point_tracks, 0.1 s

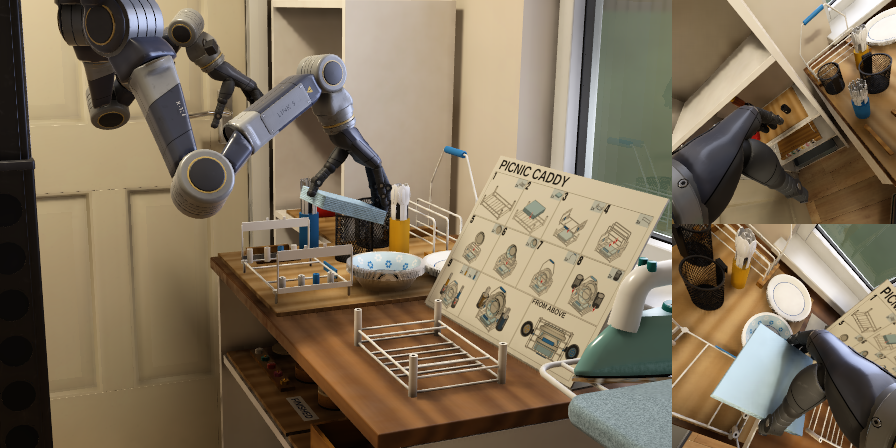R 18 -42 1695, -26 96 13, 90 19 39, 96, tips 15 -20 119, 22 113 121, 4 113 122, -12 113 119, -28 103 103. L -213 -228 2085, -1 97 23, -93 8 -37, 96, tips 15 12 123, 21 -106 124, 4 -106 125, -13 -107 122, -28 -104 102. Base. Camera 530, 0 -97 -23
0: (362.2, 135.7, 1.679)
1: (315.7, 193.1, 1.672)
2: (372.9, 206.1, 1.717)
3: (0.015, -0.020, 0.119)
4: (0.022, 0.113, 0.121)
5: (0.004, 0.113, 0.122)
6: (-0.012, 0.113, 0.119)
7: (-0.028, 0.103, 0.103)
10: (238.6, 66.7, 2.058)
11: (214.3, 122.0, 2.064)
12: (264.3, 119.9, 2.107)
13: (0.015, 0.012, 0.123)
14: (0.021, -0.106, 0.124)
15: (0.004, -0.106, 0.125)
16: (-0.013, -0.107, 0.122)
17: (-0.028, -0.104, 0.102)
base: (0.000, 0.000, 0.000)

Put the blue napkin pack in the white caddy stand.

0: (383.1, 137.7, 1.636)
1: (335.7, 196.9, 1.631)
2: (394.1, 209.6, 1.675)
3: (0.012, -0.011, 0.121)
4: (0.021, 0.101, 0.125)
5: (0.005, 0.105, 0.124)
6: (-0.012, 0.109, 0.120)
10: (238.5, 66.6, 2.058)
11: (214.3, 122.0, 2.064)
12: (264.3, 119.8, 2.107)
